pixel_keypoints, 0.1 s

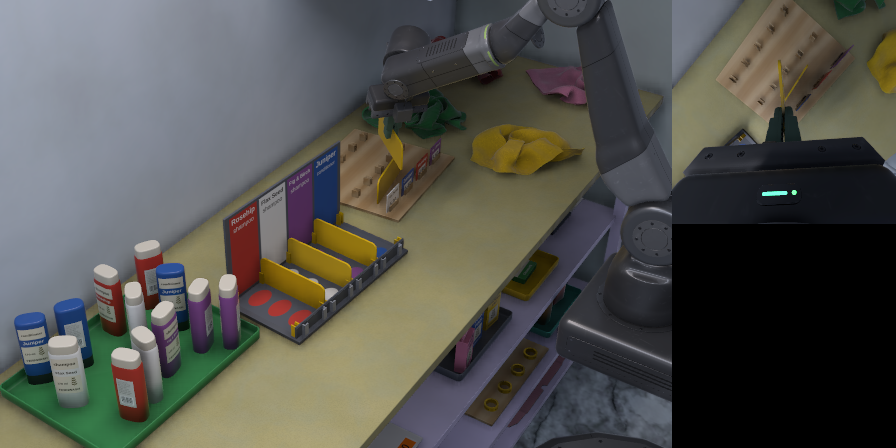R 109 -185 2071, -9 57 82, 96 -16 22, 2. Base. Camera 1212, 0 -82 -58

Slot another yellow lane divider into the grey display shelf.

R574315480558379480566377480 B500500500
